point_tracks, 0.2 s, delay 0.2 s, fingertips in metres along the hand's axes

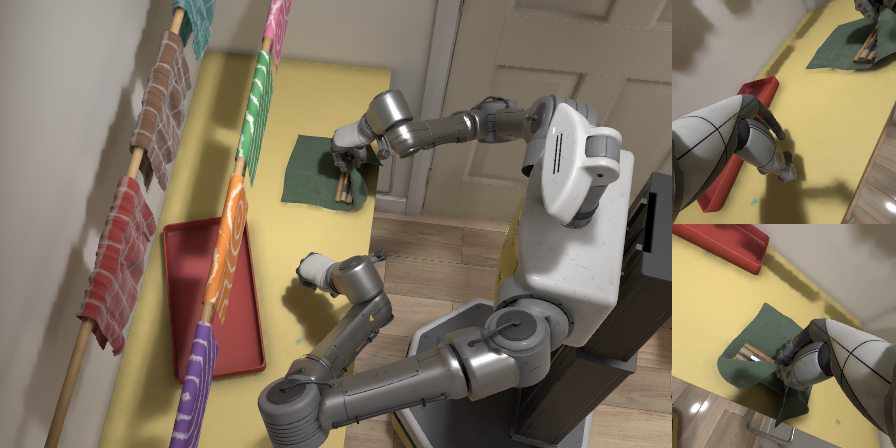R 41 -139 1913, 16 49 86, -97 -9 23, 0, tips 19 51 132, 26 61 135, 6 57 134, -11 55 132. L -33 133 1775, 0 48 88, 79 54 -29, 10, tips 17 -32 122, 18 -70 123, 7 -47 80, -11 -43 71. Base. Camera 2441, 0 -47 -88
0: (344.8, 135.3, 1.811)
1: (356.3, 165.2, 1.911)
2: (348.1, 164.5, 1.916)
3 thumb: (0.019, 0.051, 0.132)
4 index: (0.026, 0.061, 0.135)
5 middle: (0.006, 0.057, 0.134)
6 ring: (-0.011, 0.055, 0.132)
10: (319.3, 259.5, 1.669)
11: (325.6, 286.9, 1.770)
12: (314.7, 279.3, 1.779)
13 thumb: (0.017, -0.032, 0.122)
14 index: (0.018, -0.070, 0.123)
15 middle: (0.007, -0.047, 0.080)
16 ring: (-0.011, -0.043, 0.071)
base: (0.000, 0.000, 0.000)

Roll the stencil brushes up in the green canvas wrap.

0: (329.0, 134.9, 1.823)
1: (350.3, 164.5, 1.914)
2: (342.4, 164.8, 1.922)
3 thumb: (0.021, 0.071, 0.122)
4 index: (0.023, 0.046, 0.129)
5 middle: (0.006, 0.052, 0.132)
10: (319.3, 259.6, 1.669)
11: (325.6, 287.1, 1.770)
12: (314.7, 279.3, 1.779)
13 thumb: (0.016, -0.033, 0.122)
15 middle: (0.007, -0.047, 0.079)
